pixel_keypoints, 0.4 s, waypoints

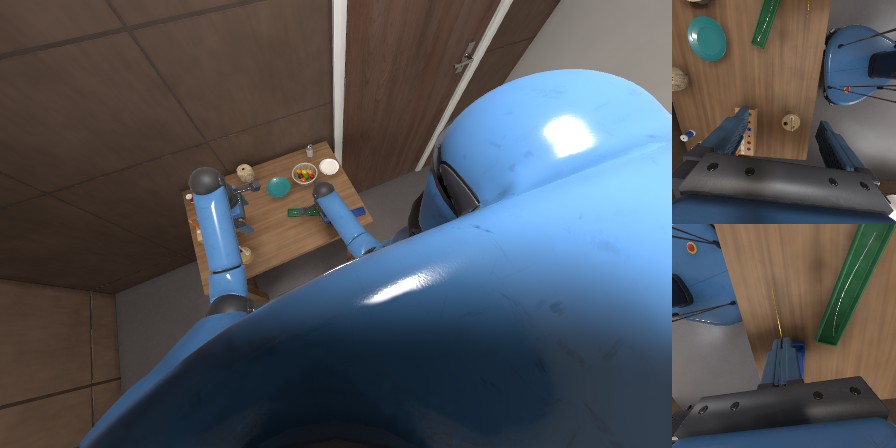R -45 -17 978, -1 41 91, -47 -81 36, 1. L -304 -25 756, 4 34 94, 31 89 -33, 94. Camera 1734, 0 -41 -91

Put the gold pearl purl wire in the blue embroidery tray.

R512458539512484532509474538 L392465500
